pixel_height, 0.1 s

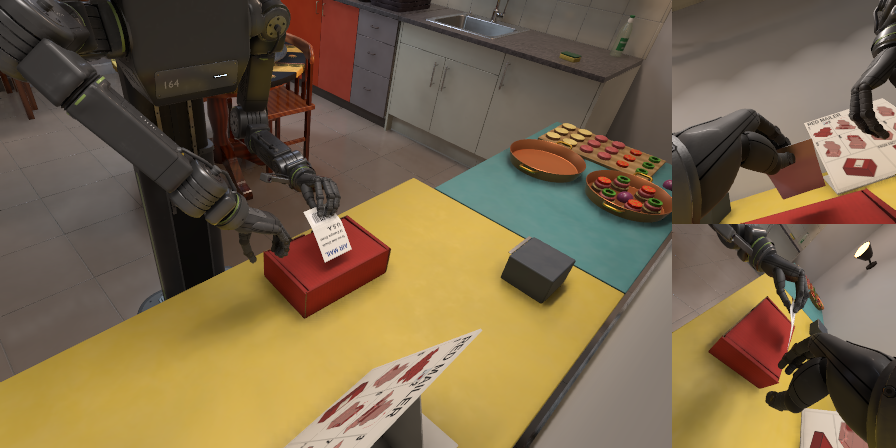R -91 552 617, 11 99 -7, 82 -5 57, 33, tips 13 16 105, 17 62 105, 3 62 105, -10 63 102, -23 65 92. L 11 542 741, 24 46 -85, -49 82 31, 0, tips 13 -36 104, 18 -44 105, 3 -47 104, -10 -49 101, -23 -45 91. Base. Camera 718, 5 61 79, 100 -8 0

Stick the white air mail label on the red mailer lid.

R267251166500500500501t500500500i500500500m500501500r500500500l500500500 L319215172501500499500t502492497i499509496m500503498r500500500l500500500 B500500500
